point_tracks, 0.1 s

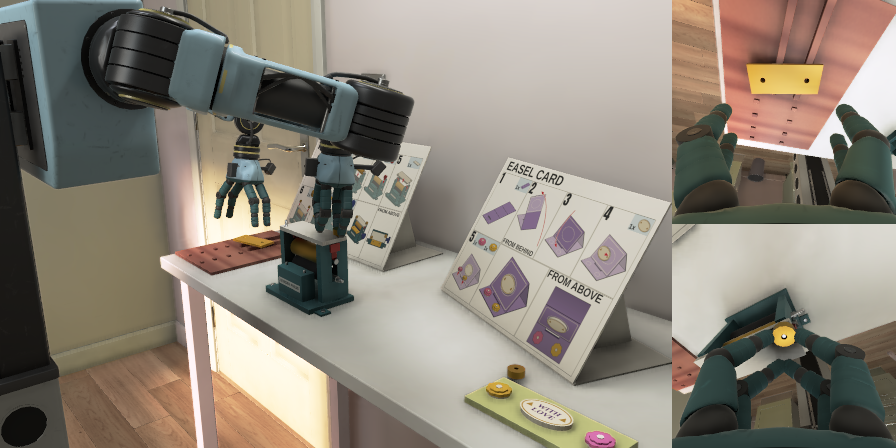R -11 5 1203, -9 97 24, 20 26 -95, 17, tips 18 -16 130, 19 17 130, -19 5 126, -19 -5 126. L -216 -16 1528, -9 99 13, 77 15 -62, 109, tips 19 62 131, 19 -63 131, -19 -63 131, -19 63 131. Base. Camera 479, -3 -96 -27
0: (334.7, 160.1, 1.174)
1: (326.8, 223.1, 1.221)
2: (330.8, 228.5, 1.186)
3: (0.018, -0.016, 0.130)
4: (0.019, 0.017, 0.130)
5: (-0.019, 0.005, 0.126)
6: (-0.019, -0.005, 0.126)
10: (244.8, 163.6, 1.512)
11: (260.6, 220.1, 1.488)
12: (222.3, 211.8, 1.568)
13: (0.019, 0.062, 0.131)
14: (0.019, -0.063, 0.131)
15: (-0.019, -0.063, 0.131)
16: (-0.019, 0.063, 0.131)
base: (0.000, 0.000, 0.000)

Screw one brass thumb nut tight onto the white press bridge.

0: (334.8, 159.3, 1.174)
1: (329.3, 222.7, 1.218)
2: (328.1, 226.1, 1.196)
3: (0.018, 0.012, 0.114)
4: (0.019, -0.026, 0.100)
5: (-0.019, -0.025, 0.104)
6: (-0.019, 0.025, 0.104)
10: (244.7, 163.5, 1.512)
11: (260.5, 220.1, 1.488)
12: (222.2, 211.8, 1.567)
15: (-0.019, -0.062, 0.131)
16: (-0.019, 0.062, 0.131)
